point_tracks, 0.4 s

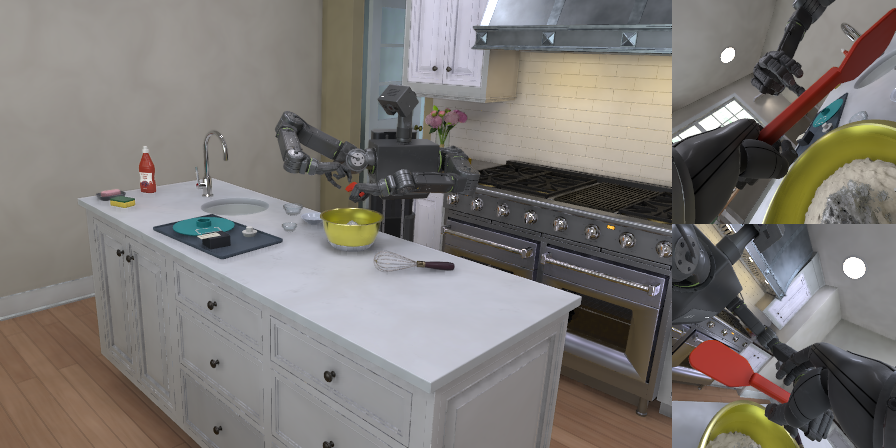R 29 -153 2194, 60 76 24, 80 -58 -16, 32, tips 12 17 105, 20 61 106, 5 61 105, -8 34 55, -18 33 50. L 57 -70 2129, -59 78 20, 81 58 11, 0, tips 29 -55 86, 17 -35 53, 4 -34 54, -9 -32 49, -19 -31 46. Base. Camera 711, 2 -96 -29
0: (323.3, 156.0, 2.166)
1: (337.2, 185.8, 2.199)
2: (348.4, 177.6, 2.190)
3: (0.012, 0.017, 0.105)
4: (0.020, 0.061, 0.106)
5: (0.005, 0.061, 0.105)
6: (-0.008, 0.034, 0.055)
7: (-0.018, 0.033, 0.050)
10: (371.0, 176.9, 2.106)
11: (353.2, 205.2, 2.130)
12: (348.7, 201.9, 2.128)
13: (0.029, -0.055, 0.086)
14: (0.017, -0.035, 0.053)
15: (0.004, -0.034, 0.054)
16: (-0.009, -0.032, 0.049)
17: (-0.019, -0.031, 0.046)
base: (0.000, 0.000, 0.000)

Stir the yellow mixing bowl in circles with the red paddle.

0: (301.6, 168.2, 2.172)
1: (315.4, 198.5, 2.192)
2: (326.1, 191.0, 2.173)
3: (0.013, 0.017, 0.105)
5: (0.005, 0.061, 0.106)
10: (368.4, 153.8, 2.108)
11: (353.3, 183.5, 2.094)
12: (348.4, 180.6, 2.096)
14: (0.017, -0.036, 0.052)
15: (0.004, -0.036, 0.053)
16: (-0.008, -0.033, 0.048)
17: (-0.018, -0.035, 0.043)
